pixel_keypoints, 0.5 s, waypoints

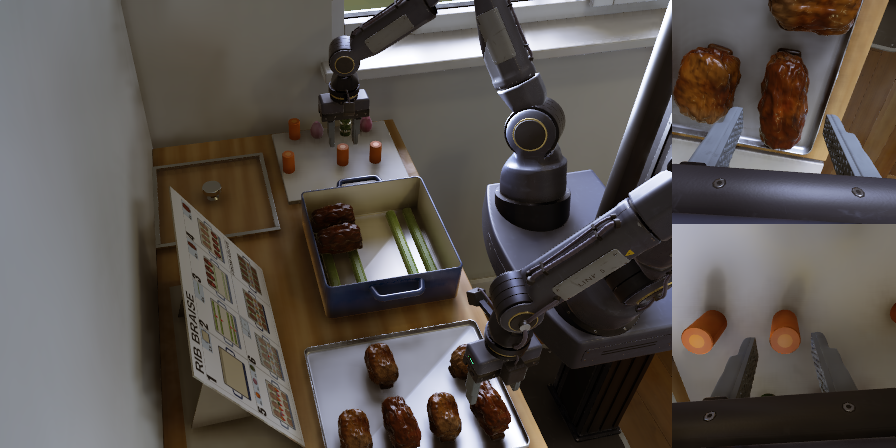R 18 -201 1677, 0 73 68, -98 14 -15, 45. L 262 275 1171, 0 73 69, 94 -23 24, 69. Base. Camera 1946, 0 -73 -68

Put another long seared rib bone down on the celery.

R507309500 L663694520674748518627768520 B500500500
